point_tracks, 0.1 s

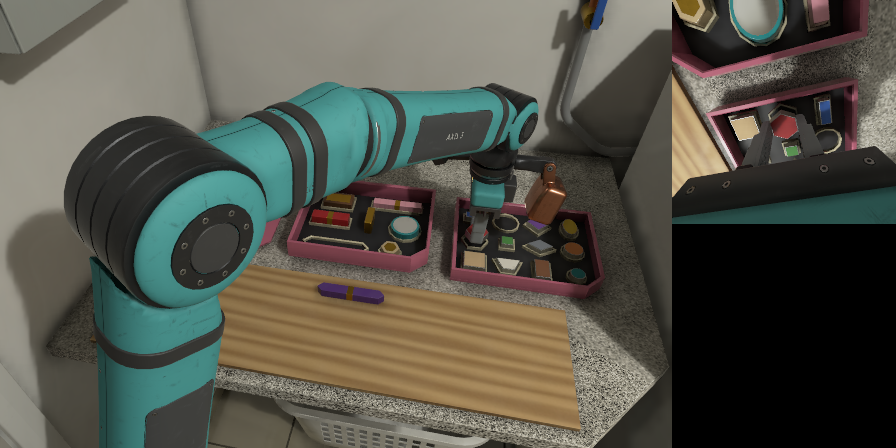R 250 8 925, 2 74 67, 21 -66 72, 34. Camera 678, -2 -74 -68
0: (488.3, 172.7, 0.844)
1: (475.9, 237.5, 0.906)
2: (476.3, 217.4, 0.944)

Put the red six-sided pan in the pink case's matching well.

0: (486.0, 177.6, 0.851)
1: (474.3, 240.0, 0.915)
2: (474.7, 222.6, 0.948)
